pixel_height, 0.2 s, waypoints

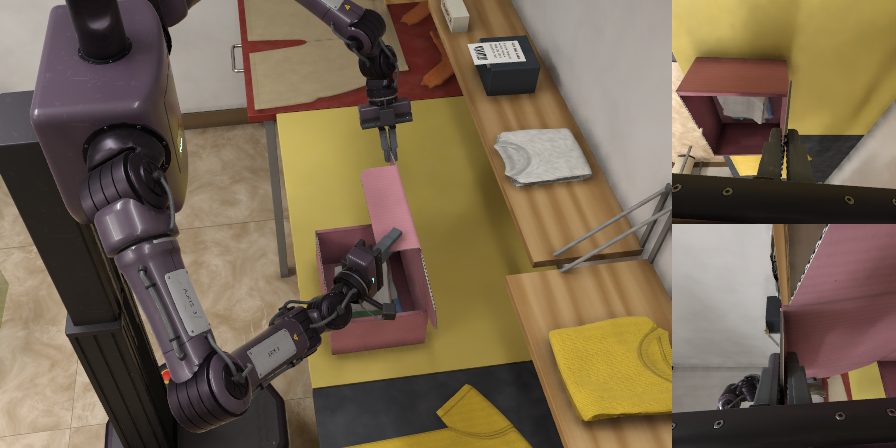R 104 1080 917, 60 -6 79, 8 100 1, 6. L 112 1133 1198, 15 86 -48, 99 -9 14, 5. Base. Camera 1397, -1 75 66, 100 1 0

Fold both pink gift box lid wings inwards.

R394238310502500486502 L390155264500500500503 B500500500
